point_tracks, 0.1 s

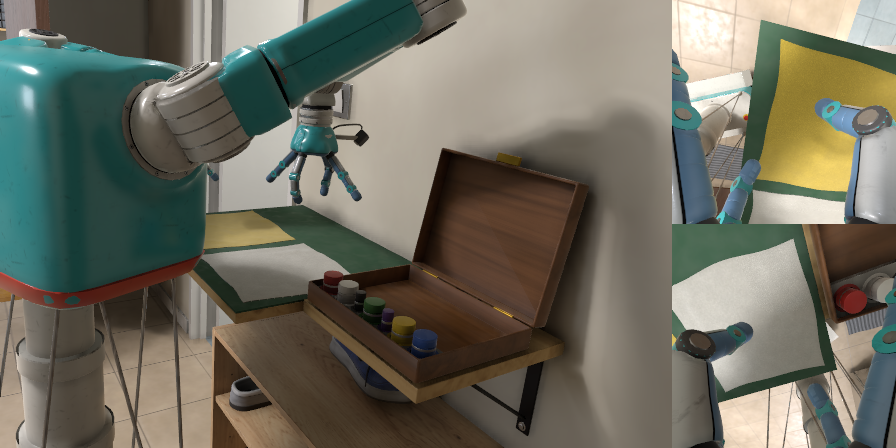R -45 -56 1058, -7 96 27, -53 19 -83, 69, tips 0 -42 123, 96 0 109, 0 40 123, -96 0 109. L -374 -101 1323, -6 93 35, 1 -35 94, 69, tips 0 42 123, 95 0 110, 0 -40 123, -96 0 108. Base. Camera 427, 8 -95 -29
0: (314.5, 127.1, 1.025)
1: (323.5, 188.9, 1.095)
2: (296.3, 196.2, 1.021)
3: (0.000, -0.042, 0.123)
4: (0.096, 0.000, 0.109)
5: (0.000, 0.040, 0.123)
6: (-0.096, 0.000, 0.109)
10: (170.9, 127.4, 1.281)
11: (177.9, 173.8, 1.364)
12: (167.4, 184.6, 1.281)
13: (0.000, 0.042, 0.123)
14: (0.095, 0.000, 0.110)
15: (0.000, -0.040, 0.123)
16: (-0.096, 0.000, 0.108)
base: (0.000, 0.000, 0.000)

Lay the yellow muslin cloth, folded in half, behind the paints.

0: (302.7, 132.6, 1.056)
1: (313.6, 192.7, 1.124)
2: (282.7, 199.2, 1.055)
3: (0.000, -0.040, 0.123)
4: (0.096, 0.000, 0.108)
5: (0.000, 0.041, 0.123)
6: (-0.096, 0.000, 0.108)
10: (176.1, 128.4, 1.302)
11: (185.6, 174.5, 1.385)
12: (169.6, 184.4, 1.302)
13: (0.000, 0.040, 0.123)
14: (0.097, 0.000, 0.108)
16: (-0.097, 0.000, 0.108)
